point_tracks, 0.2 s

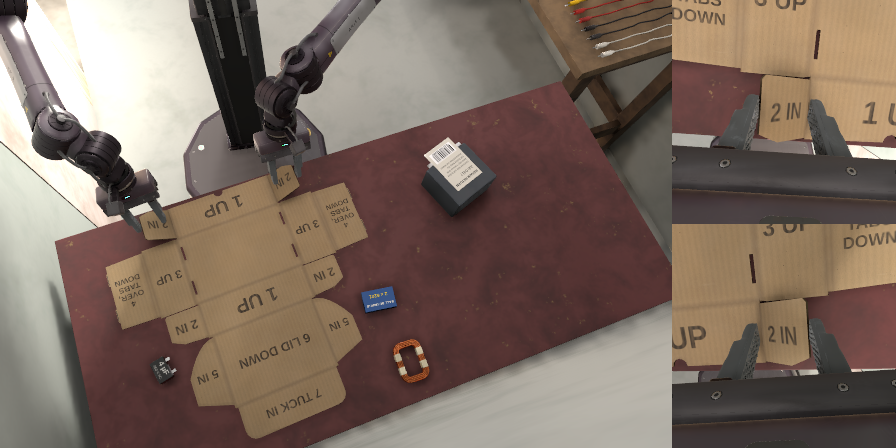R -402 -6 1148, 18 60 78, -93 37 -7, 45. L -112 -112 1200, 2 65 76, -92 31 -25, 45. Base. Camera 1975, 3 -35 -94
0: (120.8, 183.8, 1.055)
1: (162.7, 214.6, 1.151)
2: (133.9, 225.8, 1.146)
10: (280.1, 131.6, 1.109)
11: (271.5, 177.5, 1.192)
12: (298.7, 169.2, 1.208)
base: (0.000, 0.000, 0.000)

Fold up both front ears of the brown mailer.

0: (122.6, 181.3, 1.049)
1: (165.0, 212.1, 1.145)
2: (136.7, 223.3, 1.142)
10: (276.5, 130.6, 1.100)
11: (267.7, 177.0, 1.183)
12: (294.7, 169.0, 1.199)
